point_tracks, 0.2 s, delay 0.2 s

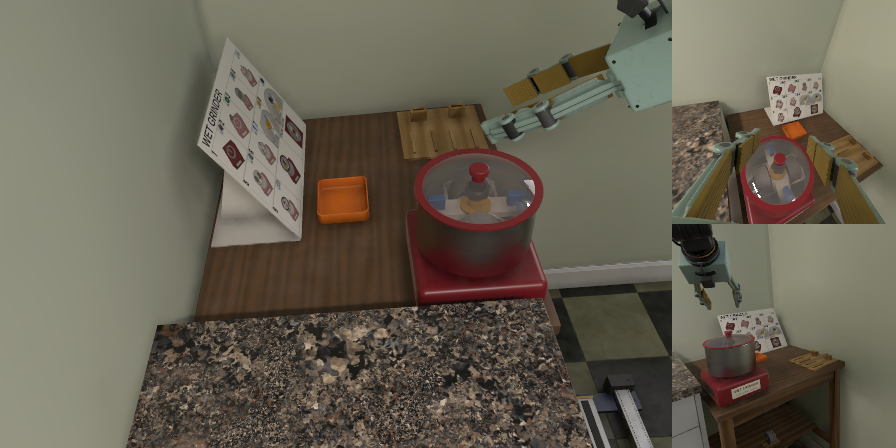R 250 -164 822, -64 19 74, 49 -64 59, 90. Camera 850, -10 -72 -69
0: (592.3, 75.6, 0.733)
1: (498.1, 129.0, 0.789)
2: (521.9, 88.5, 0.854)

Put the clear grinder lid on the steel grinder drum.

done
